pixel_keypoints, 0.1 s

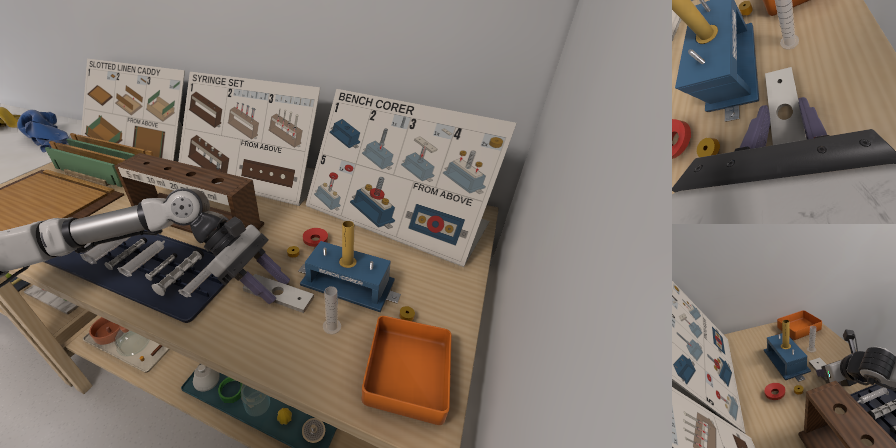R -116 123 692, 70 70 13, -41 55 -72, 41. Base. Camera 529, -1 -80 -60

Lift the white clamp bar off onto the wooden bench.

R393530500449575507429614493
